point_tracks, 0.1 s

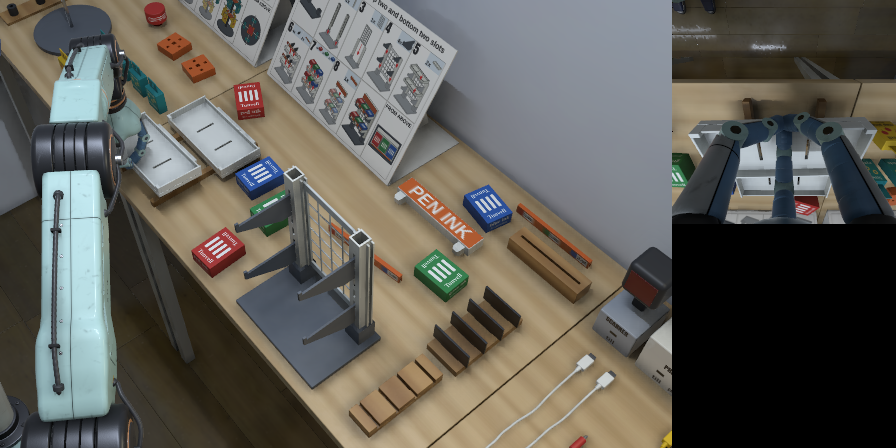R -396 -121 1541, 1 62 79, -16 -77 61, 0, tips 0 -6 145, 5 2 145, -8 5 145. Base. Camera 2062, -1 -62 -79
0: (113.1, 114.1, 1.447)
1: (127.6, 163.5, 1.535)
2: (127.6, 155.9, 1.547)
3: (0.000, -0.006, 0.145)
4: (0.005, 0.002, 0.145)
5: (-0.008, 0.005, 0.145)
base: (0.000, 0.000, 0.000)

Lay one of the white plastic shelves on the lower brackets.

0: (109.5, 115.6, 1.423)
1: (127.7, 174.4, 1.496)
2: (127.0, 150.9, 1.536)
3: (0.000, 0.023, 0.123)
4: (-0.029, -0.017, 0.108)
5: (0.027, -0.015, 0.111)
